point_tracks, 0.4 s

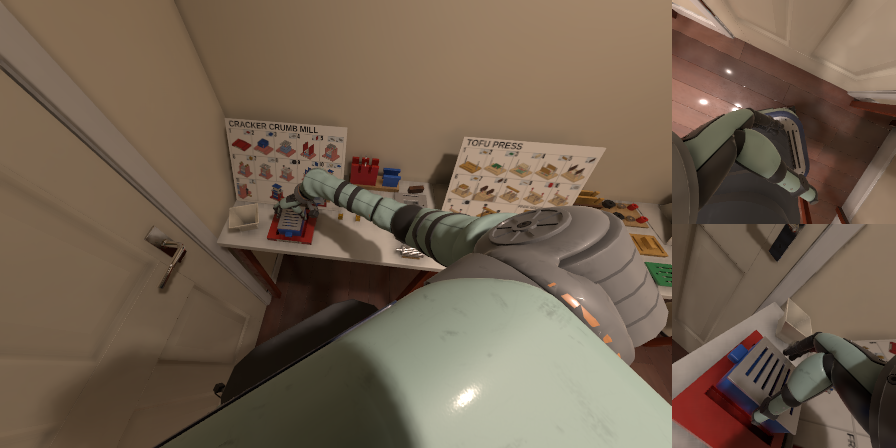R -156 -25 781, -4 54 84, -99 -12 3, 81, tips 12 -8 104, 17 86 105, 3 88 106. L -261 526 784, 34 -39 85, 25 -84 -49, 81, tips 13 10 103, 18 -89 104, 3 -90 105. Base. Head -29 57. Camera 1562, 0 -54 -84
0: (285.1, 193.4, 0.680)
1: (304.6, 217.4, 0.780)
2: (276.1, 214.1, 0.783)
3: (0.012, -0.008, 0.104)
4: (0.017, 0.086, 0.105)
5: (0.003, 0.088, 0.106)
10: (235.7, 411.4, 0.682)
11: (261.7, 365.8, 0.760)
12: (259.1, 380.5, 0.809)
13: (0.013, 0.010, 0.103)
14: (0.018, -0.089, 0.104)
15: (0.003, -0.090, 0.105)
base: (0.000, 0.000, 0.000)
head: (-0.499, 0.999)

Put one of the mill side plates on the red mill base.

0: (293.9, 184.0, 0.656)
1: (308.9, 210.7, 0.754)
2: (286.4, 205.3, 0.761)
3: (0.013, 0.008, 0.105)
4: (0.018, 0.088, 0.104)
5: (0.003, 0.073, 0.105)
10: (235.7, 411.4, 0.682)
11: (261.7, 365.7, 0.760)
12: (259.1, 380.4, 0.809)
